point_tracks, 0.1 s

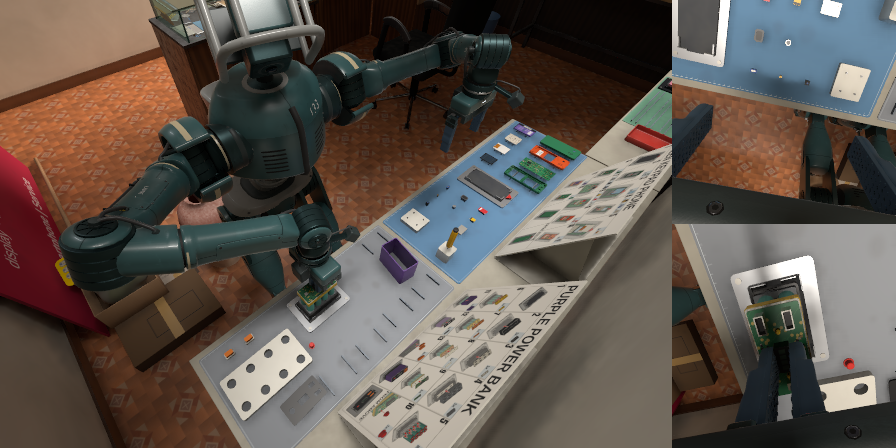R -42 130 753, 0 60 80, 66 60 -46, 11. L 309 -218 851, 0 61 79, -75 52 -40, 110. Base. Camera 778, 0 -61 -79
0: (312.7, 253.1, 0.658)
1: (311.3, 277.6, 0.760)
2: (320.2, 287.1, 0.746)
10: (475.1, 90.8, 0.756)
11: (443.0, 146.4, 0.825)
12: (474.9, 124.3, 0.877)
base: (0.000, 0.000, 0.000)

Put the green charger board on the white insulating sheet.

0: (312.7, 253.4, 0.658)
1: (309.2, 275.6, 0.764)
2: (322.4, 289.7, 0.744)
10: (475.3, 90.9, 0.756)
11: (443.2, 146.6, 0.825)
12: (475.0, 124.4, 0.877)
